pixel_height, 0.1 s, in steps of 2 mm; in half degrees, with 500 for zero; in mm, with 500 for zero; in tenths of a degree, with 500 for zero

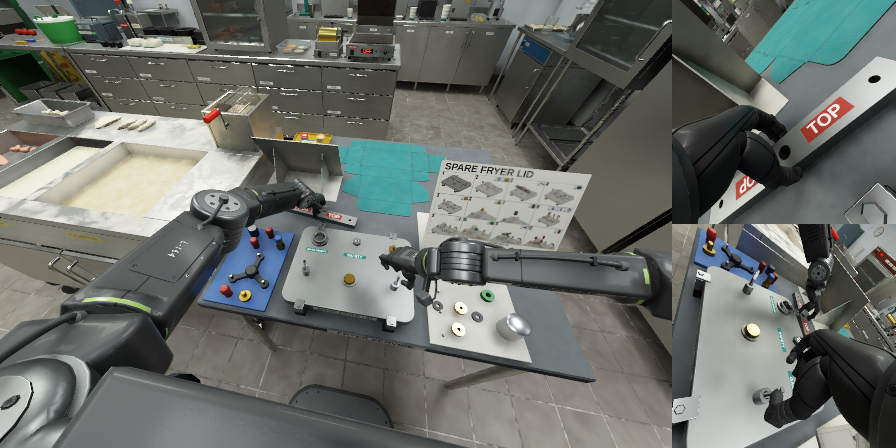R 146 512 268, 0 100 1, -64 -1 77, 25, tips 13 13 91, 13 65 92, 5 37 63, -8 34 55, -17 32 50. L -66 623 592, 0 100 0, -32 0 -95, 36, tips 12 -16 104, 19 -64 105, 5 -65 105, -9 -34 53, -18 -33 48. Base. Camera 1439, 0 76 65, 100 0 0

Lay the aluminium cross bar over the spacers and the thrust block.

R419281462499491500494t500503500i500498499m500500499l500500499 L318212408500500500485t505462484i499522494m500521493r500500498l501499499 B500500500
